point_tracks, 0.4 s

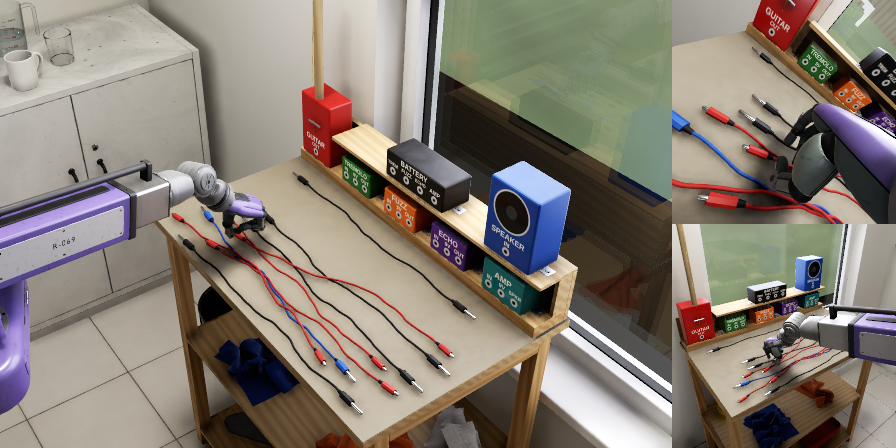R -202 20 1925, -1 78 63, 84 -34 43, 5, tips 17 31 104, 18 66 105, 6 36 87, -9 31 78, -19 32 71. Base. Camera 2053, 0 -80 -61
0: (241.8, 188.8, 1.849)
1: (239.8, 233.8, 1.919)
2: (249.6, 230.0, 1.930)
3: (0.017, 0.031, 0.104)
4: (0.018, 0.066, 0.105)
5: (0.006, 0.036, 0.087)
6: (-0.009, 0.031, 0.078)
7: (-0.019, 0.032, 0.071)
base: (0.000, 0.000, 0.000)

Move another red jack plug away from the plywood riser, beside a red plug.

0: (274.3, 203.6, 1.801)
1: (270.1, 249.6, 1.869)
2: (280.1, 245.8, 1.880)
3: (0.017, 0.030, 0.104)
4: (0.017, 0.065, 0.105)
5: (0.006, 0.037, 0.086)
6: (-0.009, 0.031, 0.077)
7: (-0.018, 0.032, 0.071)
